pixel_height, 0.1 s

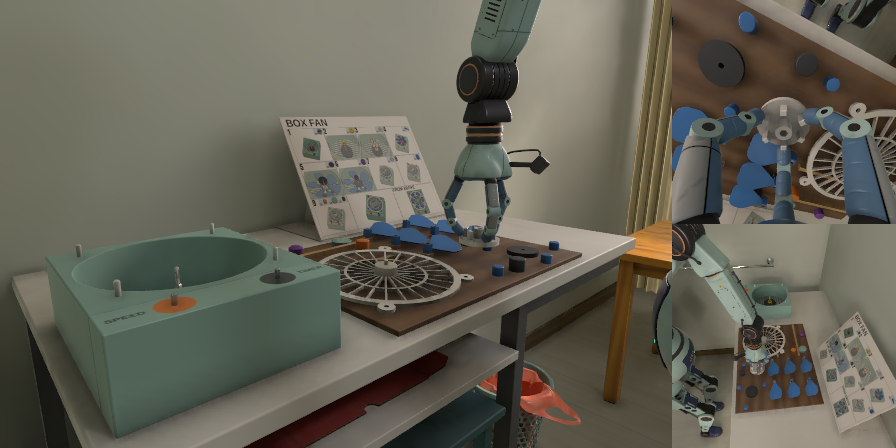R 249 189 787, 1 100 -1, -84 0 -54, 50, tips 0 -33 146, 28 16 147, -29 16 146. Base. Camera 255, 0 22 98, 100 2 0

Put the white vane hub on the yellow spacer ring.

R479225071500500500485t500507498i490494497m509495497 B500500500
